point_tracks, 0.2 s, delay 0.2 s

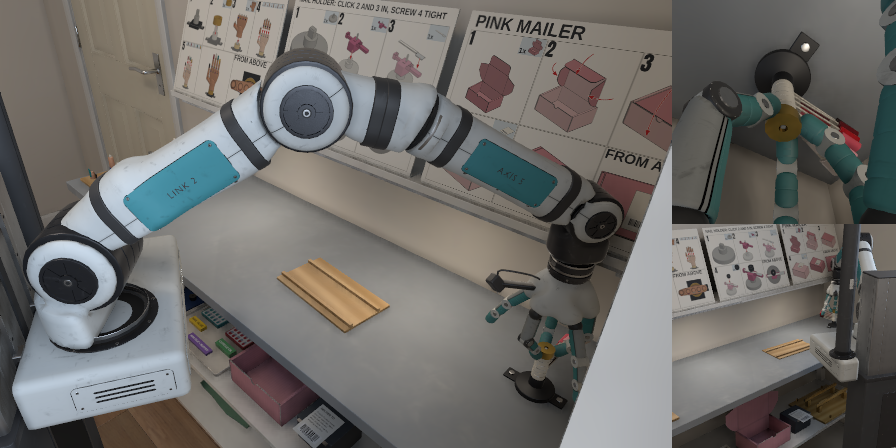R 338 200 792, 0 86 50, 91 -21 37, 21, tips 0 -18 146, 94 -31 143, 13 12 146, -9 17 146, -93 -30 143. Base. Camera 654, 1 -87 -50
0: (562.6, 287.8, 0.731)
1: (535.5, 351.1, 0.784)
2: (554.3, 343.4, 0.799)
3: (0.000, -0.018, 0.146)
4: (0.094, -0.031, 0.143)
5: (0.013, 0.012, 0.146)
6: (-0.009, 0.017, 0.146)
7: (-0.093, -0.030, 0.143)
base: (0.000, 0.000, 0.000)

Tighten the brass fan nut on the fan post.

0: (562.9, 287.7, 0.730)
1: (537.3, 347.0, 0.791)
2: (553.1, 346.7, 0.791)
3: (0.000, 0.003, 0.133)
4: (0.091, -0.030, 0.144)
5: (-0.004, 0.001, 0.134)
6: (-0.003, -0.003, 0.135)
7: (-0.089, -0.029, 0.145)
